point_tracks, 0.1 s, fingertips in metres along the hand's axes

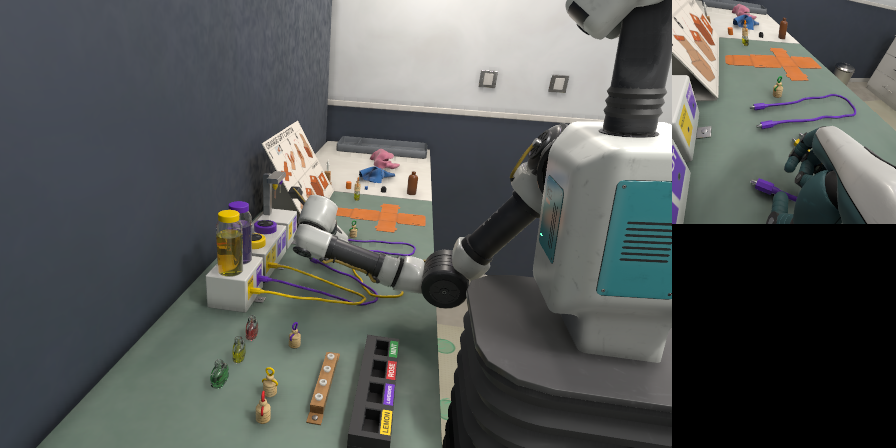R -43 82 1259, -35 71 61, 71 -23 67, 13, tips 17 27 107, 17 67 108, 7 44 75, -10 41 66, -22 39 60. Base. Camera 573, 5 -93 -37
0: (334.8, 221.8, 1.185)
1: (314.2, 255.9, 1.248)
2: (323.3, 252.5, 1.270)
3 thumb: (0.017, 0.027, 0.107)
4 index: (0.017, 0.067, 0.108)
5 middle: (0.007, 0.044, 0.075)
6 ring: (-0.010, 0.041, 0.066)
7 little: (-0.022, 0.039, 0.060)
base: (0.000, 0.000, 0.000)

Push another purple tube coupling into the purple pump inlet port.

0: (332.3, 226.4, 1.196)
1: (312.6, 260.7, 1.258)
2: (321.6, 257.3, 1.279)
4 index: (0.017, 0.066, 0.108)
7 little: (-0.021, 0.039, 0.059)
